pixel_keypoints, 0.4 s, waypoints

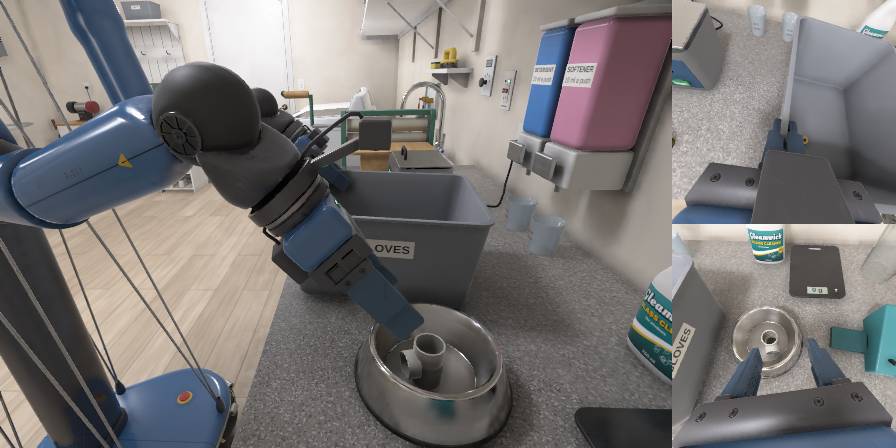R 53 72 317, 66 68 31, 13 30 -94, 63. L 16 -87 683, 76 64 15, -15 39 -91, 8. Camera 352, -2 -91 -42

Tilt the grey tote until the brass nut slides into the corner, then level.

R468481499 L475315415516391446517387436
